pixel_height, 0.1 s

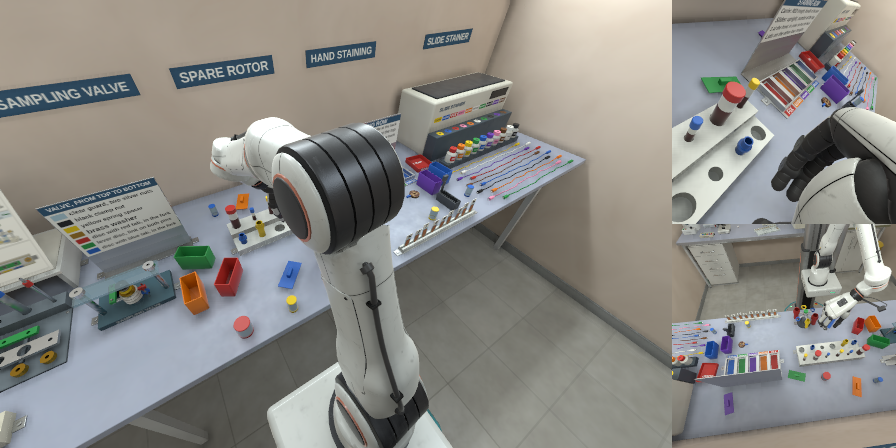R -138 556 608, 2 100 -1, 74 -1 68, 37, tips 31 37 177, 30 95 178, 6 95 178, -14 57 94, -31 55 84. Base. Head -32 45. Camera 702, 0 70 71, 100 0 0

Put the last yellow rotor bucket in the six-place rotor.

R276213137500483502501t500500500i500500500m500500500r500500500l500501500 B500500500
